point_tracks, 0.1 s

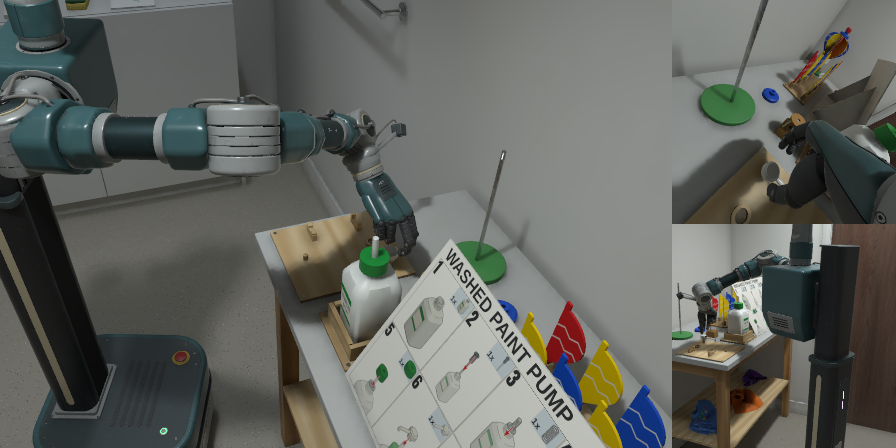R 110 28 1144, 3 75 66, 61 51 -61, 52, tips 15 13 125, 24 80 126, 6 81 126, -10 40 66, -21 39 59. Base. Camera 816, 4 -77 -64
0: (394.1, 188.4, 1.065)
1: (379.4, 228.0, 1.166)
2: (404.5, 247.5, 1.122)
3: (0.015, 0.013, 0.125)
4: (0.024, 0.080, 0.126)
5: (0.006, 0.081, 0.126)
6: (-0.010, 0.040, 0.066)
7: (-0.021, 0.039, 0.059)
base: (0.000, 0.000, 0.000)

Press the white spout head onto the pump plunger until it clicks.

0: (392.2, 195.2, 1.079)
1: (378.5, 234.2, 1.178)
2: (401.9, 252.7, 1.137)
3: (0.015, 0.016, 0.124)
4: (0.023, 0.079, 0.126)
5: (0.006, 0.079, 0.125)
